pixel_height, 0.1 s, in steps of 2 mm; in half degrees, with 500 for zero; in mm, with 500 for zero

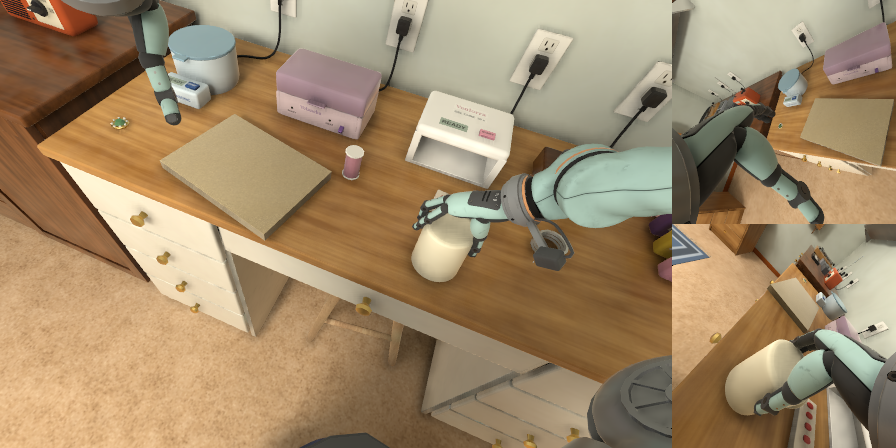R 214 421 289, 0 100 1, -85 -1 53, 75, tips 12 -3 105, 19 88 105, 3 81 106. L -149 206 308, 2 100 0, 40 -1 -92, 81, tips 13 29 91, 18 -108 92, 3 -108 93. Camera 1255, 8 81 58, 100 -10 0

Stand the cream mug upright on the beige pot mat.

R448222433497502501485t501527502i497477504m501495500 L160082521501497491500t500491507i500510507m500510507
